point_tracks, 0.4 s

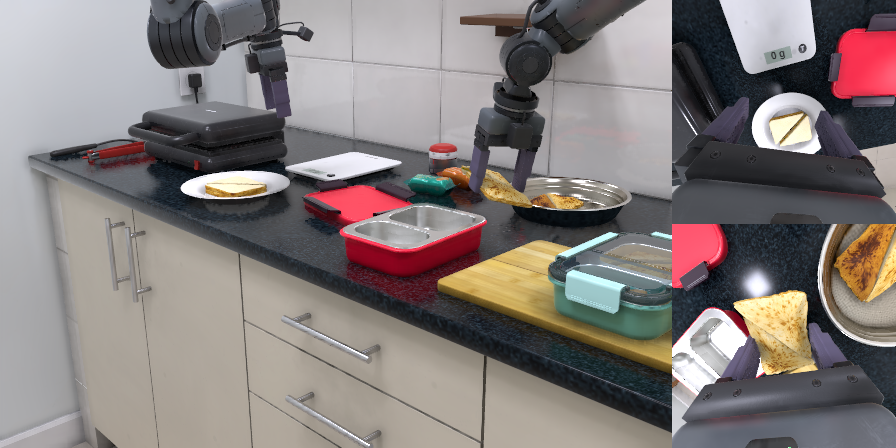R 267 -68 1289, -11 89 44, 96 -1 27, 68. L -119 -239 1595, 15 92 35, 29 30 -91, 94. Base. Camera 1284, -3 -95 -31
0: (512.0, 112.8, 1.235)
1: (472.2, 182.0, 1.277)
2: (520.5, 182.1, 1.300)
10: (266.3, 46.9, 1.553)
11: (283.1, 110.5, 1.544)
12: (270.6, 101.4, 1.647)
base: (0.000, 0.000, 0.000)

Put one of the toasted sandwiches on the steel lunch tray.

0: (466.8, 121.5, 1.192)
1: (429.5, 195.1, 1.225)
2: (469.0, 187.2, 1.274)
10: (266.4, 46.9, 1.553)
11: (283.2, 110.5, 1.544)
12: (270.6, 101.5, 1.647)
